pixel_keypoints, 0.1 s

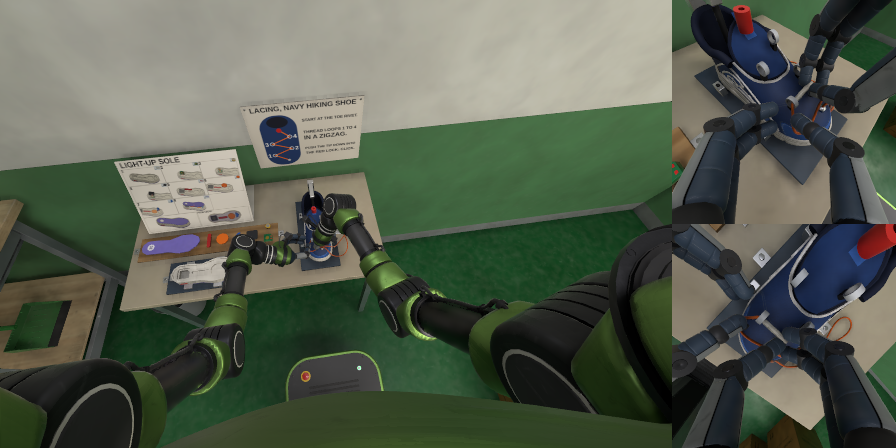R -51 54 1006, -11 21 97, 52 -82 24, 0, tips 0 -7 145, 12 7 146, -12 2 144. L -115 70 1004, 54 -23 81, 73 60 -32, 13, tips 0 16 146, 12 -15 146, -12 -14 147. Base. Head -8 60. Camera 1003, 0 -50 -87

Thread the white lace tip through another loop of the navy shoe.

R489519495487524500490517497t500510495i500490495m500496498 L443543493471534492462522496t500500500i500500500m500499500
